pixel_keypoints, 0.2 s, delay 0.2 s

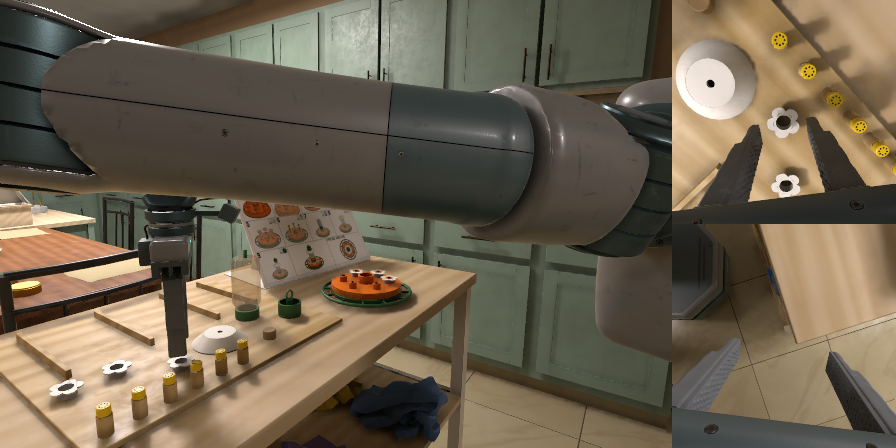R 423 -39 1105, -20 98 6, -46 -15 87, 97. L -241 177 621, 0 99 16, 30 16 -94, 51. Base. Camera 1154, 0 -99 -17

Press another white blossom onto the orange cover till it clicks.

R663413500 L340581508 B500500500
